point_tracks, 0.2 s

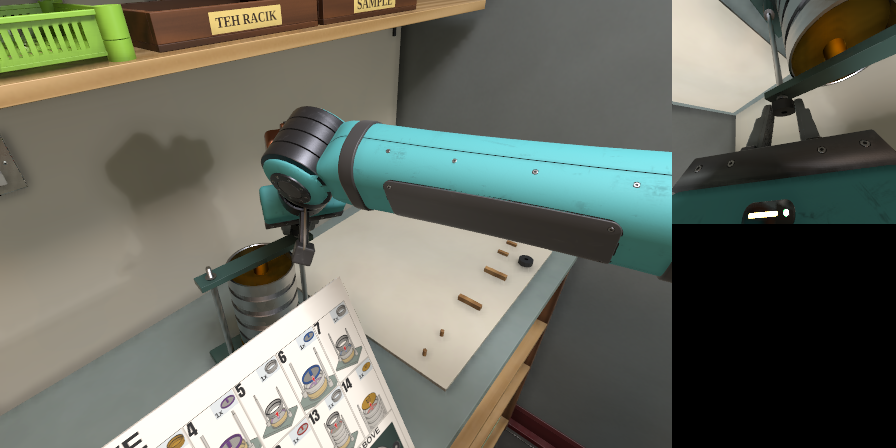R -61 1 628, -15 33 93, -96 18 -22, 30. Base. Camera 1407, -3 -83 -56
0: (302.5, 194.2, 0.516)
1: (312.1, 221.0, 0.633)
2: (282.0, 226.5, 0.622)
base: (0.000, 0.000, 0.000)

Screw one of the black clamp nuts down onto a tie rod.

0: (273.2, 195.6, 0.516)
1: (301.7, 224.5, 0.626)
2: (290.0, 223.2, 0.630)
